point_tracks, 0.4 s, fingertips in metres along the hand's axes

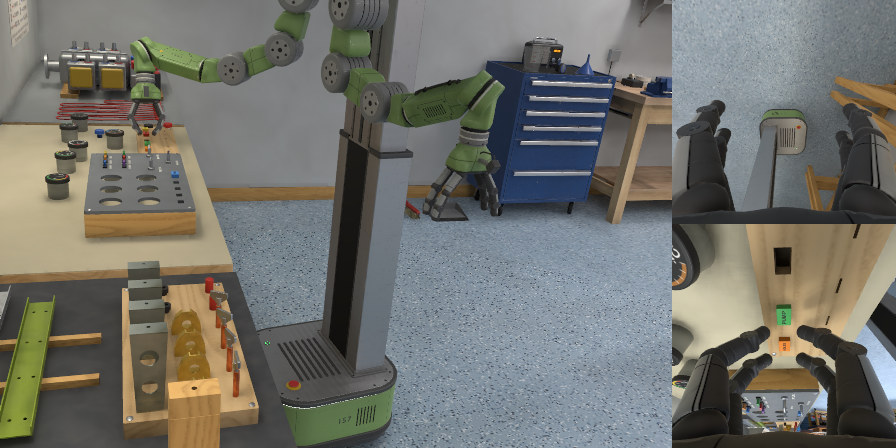R -606 -299 2112, 2 100 5, 95 -3 31, 29, tips 18 -23 146, 18 22 147, -18 22 147, -18 -23 147. L 271 -31 1424, -9 92 37, -92 7 -39, 126, tips 18 74 147, 18 -74 147, -18 -74 147, -18 74 147. Base. Camera 647, 9 -92 -37
0: (144.9, 92.2, 2.106)
1: (138.2, 129.8, 2.104)
2: (154.0, 130.0, 2.119)
3 thumb: (0.018, -0.023, 0.146)
4 index: (0.018, 0.022, 0.147)
5 middle: (-0.018, 0.022, 0.147)
6 ring: (-0.018, -0.023, 0.147)
10: (469.3, 155.5, 1.380)
11: (431.1, 210.9, 1.396)
12: (487.9, 206.9, 1.453)
13 thumb: (0.018, 0.074, 0.147)
14 index: (0.018, -0.074, 0.147)
15 middle: (-0.018, -0.074, 0.147)
16 ring: (-0.018, 0.074, 0.147)
base: (0.000, 0.000, 0.000)

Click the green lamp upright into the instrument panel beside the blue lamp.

0: (145.0, 93.3, 2.107)
1: (138.2, 130.9, 2.105)
2: (154.0, 131.1, 2.120)
6 ring: (-0.018, -0.022, 0.147)
10: (469.3, 155.5, 1.380)
11: (431.2, 210.9, 1.396)
12: (488.0, 206.8, 1.453)
